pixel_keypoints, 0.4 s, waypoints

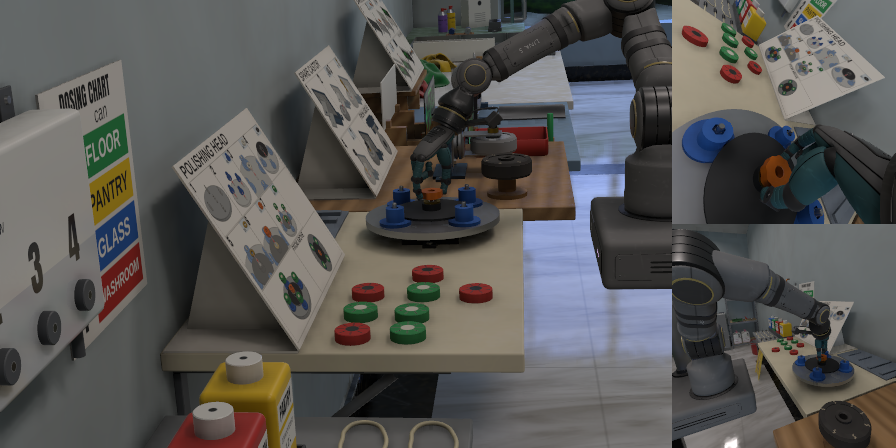R 170 -59 2001, 7 96 28, -86 19 -47, 25, tips 13 14 104, 13 64 105, 5 37 53. Base. Camera 581, -6 -96 -27

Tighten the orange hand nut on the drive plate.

R591351500596444506589455494t500497500i500504500m500499504 B500500500
